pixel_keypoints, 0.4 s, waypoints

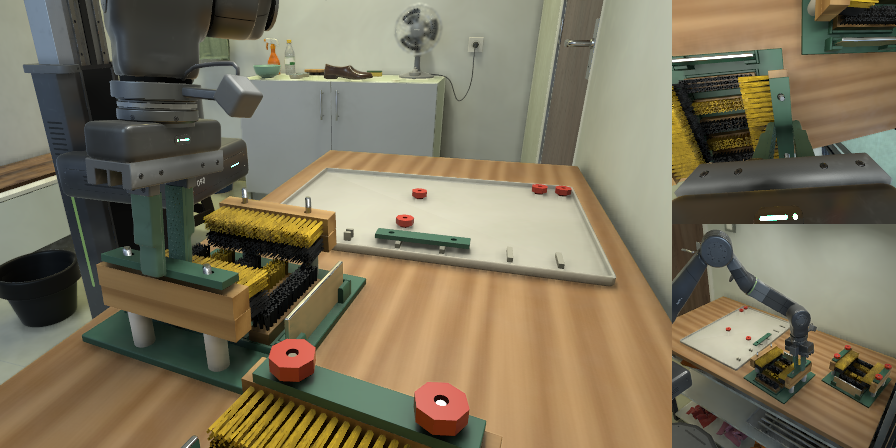R -153 29 420, -4 96 27, -40 23 -89, 23. Base. Camera 301, -1 -92 -38

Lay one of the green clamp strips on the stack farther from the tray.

R317357487345546493319566515 B500500500
